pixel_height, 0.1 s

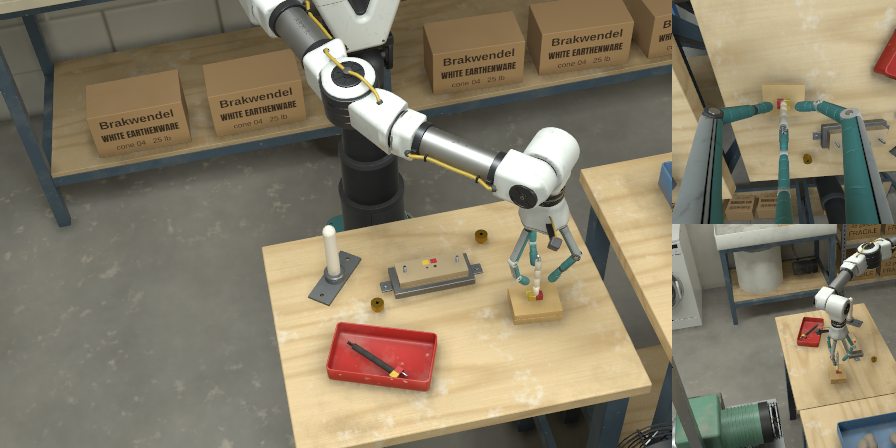R 249 1412 1159, 0 100 0, -90 -1 44, 40, tips 0 -26 199, 23 13 199, -23 13 199. Camera 1519, -6 73 68, 100 8 0

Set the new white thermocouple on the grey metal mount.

R536275097500500499499t500500500i500500500m500500500
